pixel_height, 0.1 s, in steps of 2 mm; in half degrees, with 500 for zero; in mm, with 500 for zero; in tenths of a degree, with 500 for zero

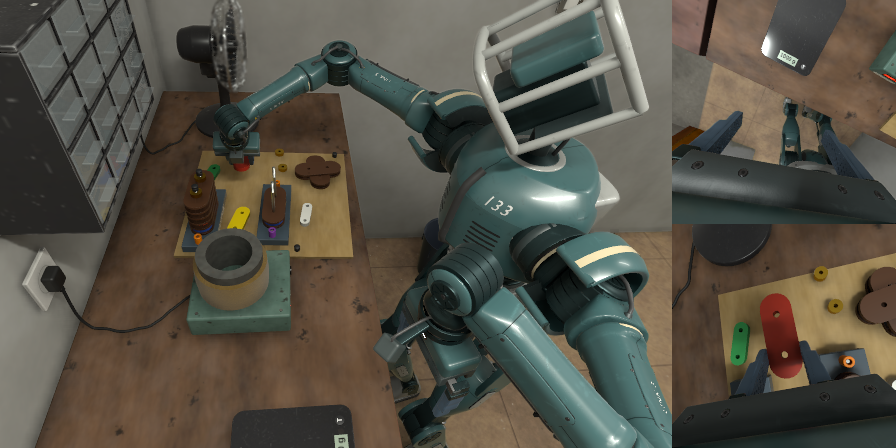R -209 744 933, -4 88 47, 100 1 8, 43. L 158 569 274, 0 100 1, -30 -1 95, 110. Base. Camera 1747, 5 72 69, 100 -6 0

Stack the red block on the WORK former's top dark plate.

R246155521501501499490 B500500500
